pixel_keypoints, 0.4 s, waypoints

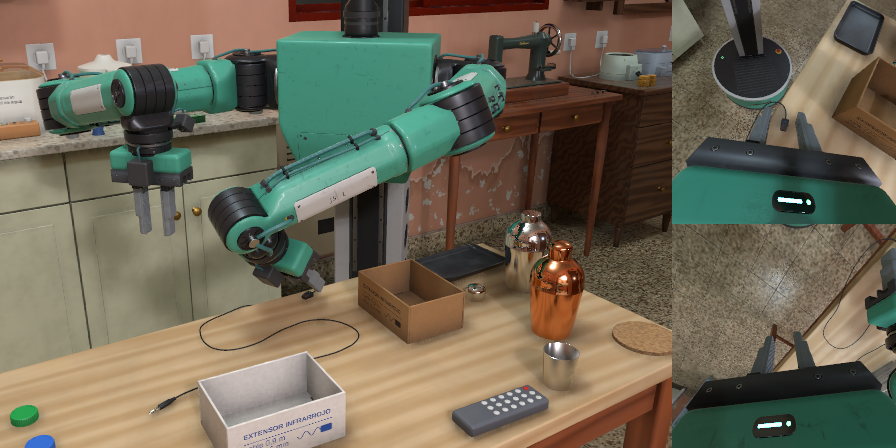R -275 3 1070, 0 94 35, 97 8 -21, 28. L -48 90 1119, 40 46 79, 82 21 -54, 36. Camera 1308, 0 -94 -35

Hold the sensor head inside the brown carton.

R315388500308499500336503500 L434551507
